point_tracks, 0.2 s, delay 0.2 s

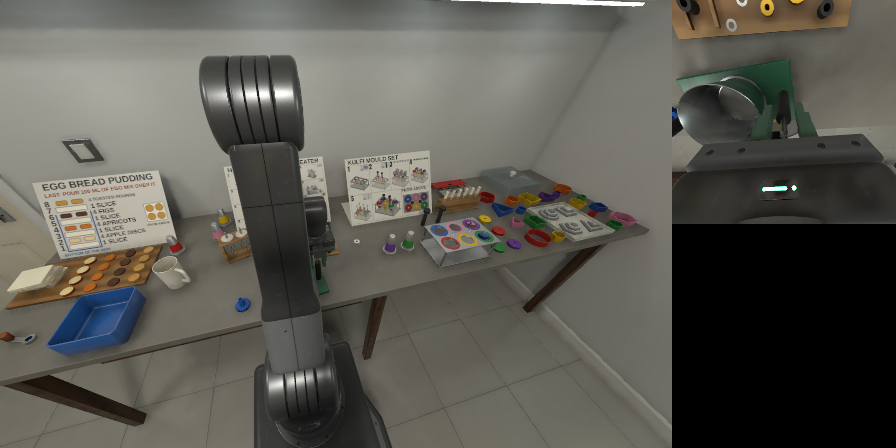R -62 135 761, 0 76 65, 96 -17 21, 31. Base. Camera 685, 0 -76 -65
0: (314.8, 237.1, 0.684)
1: (309.3, 264.2, 0.756)
2: (324.0, 261.1, 0.766)
base: (0.000, 0.000, 0.000)

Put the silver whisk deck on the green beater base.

0: (314.3, 231.7, 0.669)
1: (308.8, 259.8, 0.741)
2: (323.8, 256.7, 0.752)
